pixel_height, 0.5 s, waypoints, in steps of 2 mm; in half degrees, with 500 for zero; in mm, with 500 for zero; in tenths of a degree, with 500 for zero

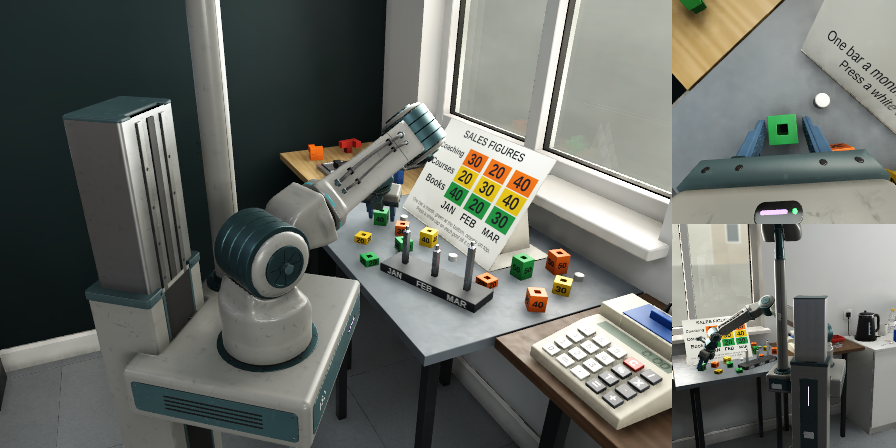R 133 628 1375, 12 88 45, 95 2 -30, 52. Base. Camera 1414, 0 43 90, 100 0 0

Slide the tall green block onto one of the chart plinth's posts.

R381212397500500500448 B500500500
